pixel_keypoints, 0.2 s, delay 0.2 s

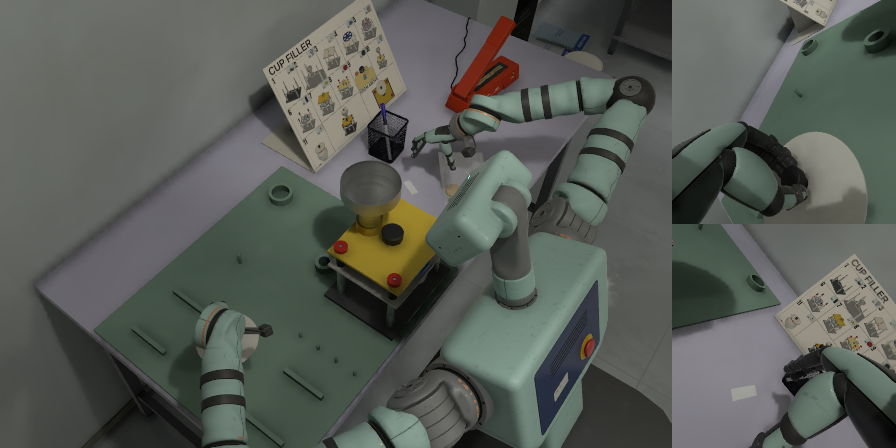R 235 -154 1578, 2 64 77, -88 -36 32, 81, tips 13 -10 103, 18 89 104, 3 90 105. L -218 216 1296, 1 63 78, 37 72 -59, 17, tips 13 -24 104, 20 -54 105, 5 -54 105. Base. Camera 1993, -1 -63 -78

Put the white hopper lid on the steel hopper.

R601348500615414500577394500t500500500i500500500 L393552453404614459399600453t502482494i499510497m500510496
